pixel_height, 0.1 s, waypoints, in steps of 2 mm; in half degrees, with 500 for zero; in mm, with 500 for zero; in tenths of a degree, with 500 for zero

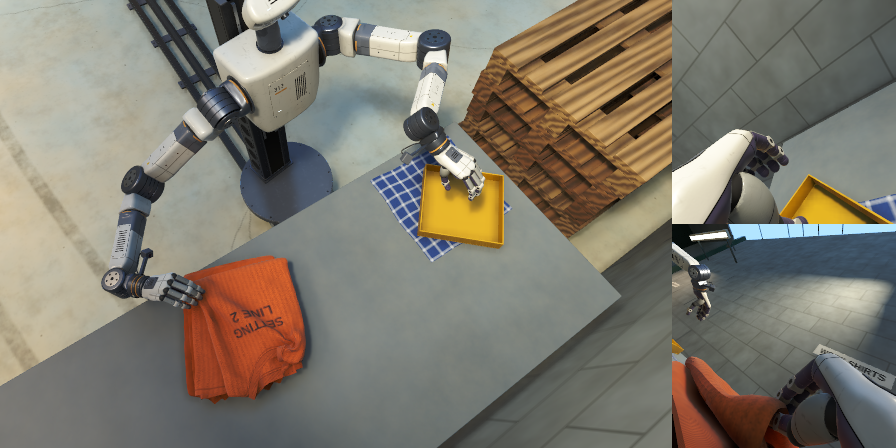R -355 1095 274, 87 42 -26, 45 -89 6, 1, tips 15 37 125, 22 54 126, 4 53 127, -13 47 121, -28 49 109. L 364 1004 546, 32 91 -27, -70 42 58, 60, tips 15 -9 124, 21 -84 125, 4 -84 125, -12 -85 122, -28 -87 109. Base. Camera 2006, 2 91 40, 100 -2 0

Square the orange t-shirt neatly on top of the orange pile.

R195290455491500497499t501517494i499490496m501494497r500500500l500501500 L459190501499500500501t500500500i500500500m500500500r500500500l500499500 B500500500
